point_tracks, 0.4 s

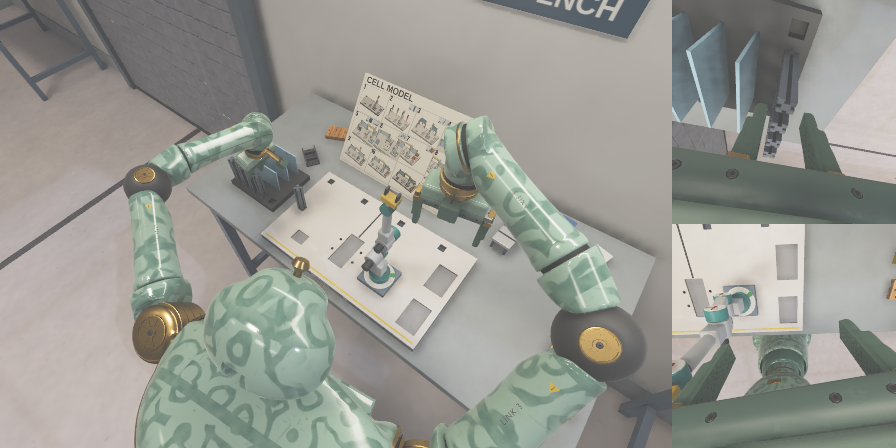R 212 7 700, 7 57 82, 87 37 -33, 110. L -247 -161 1105, -23 35 91, -64 65 -41, 36. Base. Camera 909, -7 -57 -82
0: (458.0, 185.8, 0.602)
1: (413.3, 214.5, 0.722)
2: (478.7, 239.5, 0.679)
10: (254.8, 148.9, 0.996)
11: (246.9, 175.4, 1.094)
12: (260.3, 164.7, 1.117)
base: (0.000, 0.000, 0.000)

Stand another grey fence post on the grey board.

0: (457.9, 185.7, 0.603)
1: (413.2, 214.4, 0.722)
2: (478.6, 239.4, 0.679)
10: (259.4, 162.1, 1.037)
11: (251.5, 186.6, 1.134)
12: (264.2, 175.8, 1.157)
